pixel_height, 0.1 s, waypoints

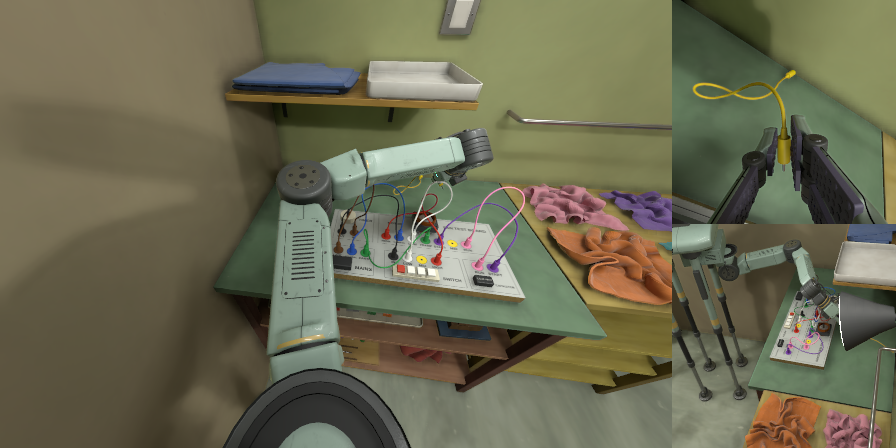R 329 384 623, 17 70 70, 89 -42 20, 13. Base. Camera 516, 0 69 73, 100 0 0

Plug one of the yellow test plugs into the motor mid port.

R441176137501503503498 B500500500
